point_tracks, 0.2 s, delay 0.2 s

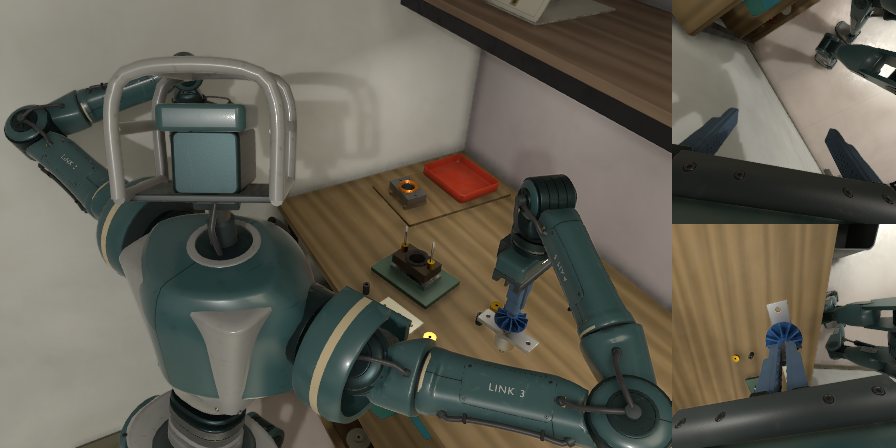R 289 127 906, -1 78 62, -74 41 -53, 7. L -300 -130 1222, -4 80 60, -27 57 -78, 110. Base. Camera 930, 1 -78 -62
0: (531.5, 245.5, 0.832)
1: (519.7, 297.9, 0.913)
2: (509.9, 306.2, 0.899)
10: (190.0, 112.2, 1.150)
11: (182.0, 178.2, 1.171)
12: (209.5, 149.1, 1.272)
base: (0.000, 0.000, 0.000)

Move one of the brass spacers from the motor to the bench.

0: (531.6, 244.7, 0.831)
1: (518.5, 298.3, 0.911)
2: (511.3, 304.4, 0.900)
10: (196.4, 129.5, 1.167)
11: (178.8, 189.9, 1.204)
12: (227.3, 166.6, 1.279)
